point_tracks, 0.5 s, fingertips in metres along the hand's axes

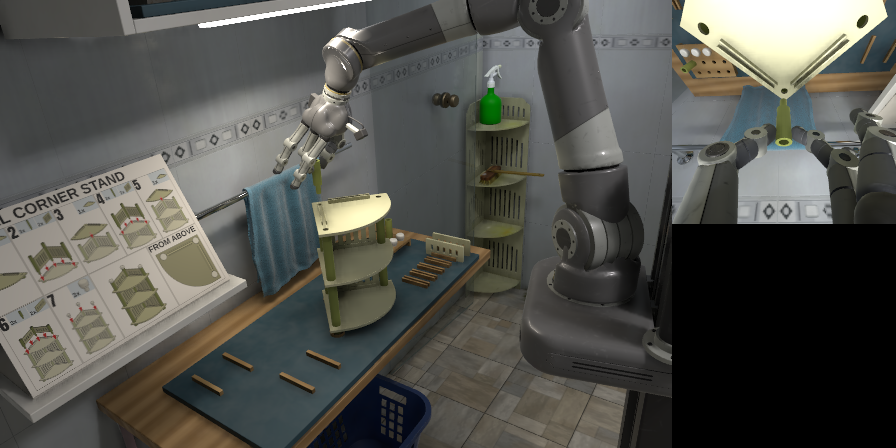R -46 -145 1284, -25 73 64, -68 34 -65, 17, tips 0 -22 176, 30 95 177, 0 19 178, -30 94 176. Base. Camera 802, -9 -90 -42
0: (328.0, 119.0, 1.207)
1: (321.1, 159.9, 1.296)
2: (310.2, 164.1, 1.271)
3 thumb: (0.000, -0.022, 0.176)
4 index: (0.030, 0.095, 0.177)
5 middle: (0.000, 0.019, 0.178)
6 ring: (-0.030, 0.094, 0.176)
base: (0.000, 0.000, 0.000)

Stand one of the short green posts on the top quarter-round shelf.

0: (327.9, 120.2, 1.207)
1: (318.7, 161.9, 1.291)
2: (312.1, 164.4, 1.276)
3 thumb: (0.000, -0.015, 0.174)
5 middle: (0.000, 0.009, 0.175)
6 ring: (-0.030, 0.095, 0.176)
